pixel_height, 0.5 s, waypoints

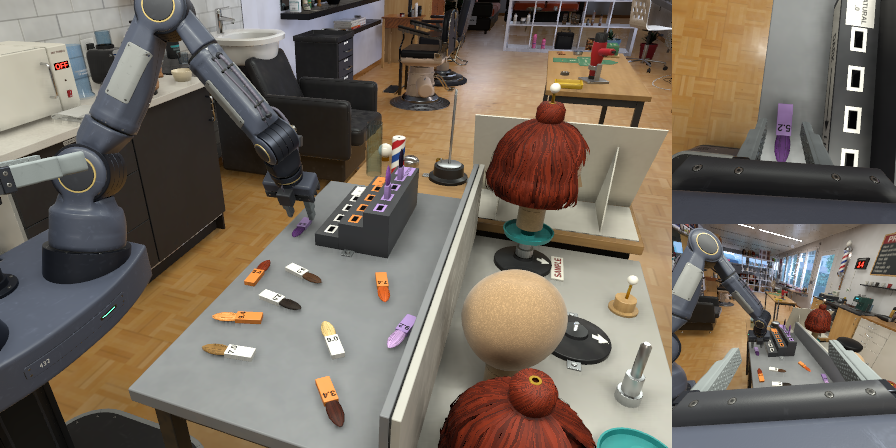R -326 201 525, 62 7 78, 77 -24 -59, 110. L -90 517 1016, 14 90 41, 95 0 -33, 42. Base. Camera 559, -1 48 88, 100 2 0

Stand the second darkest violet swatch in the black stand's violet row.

R050163358500500500500 L301221017501500500500 B500500500
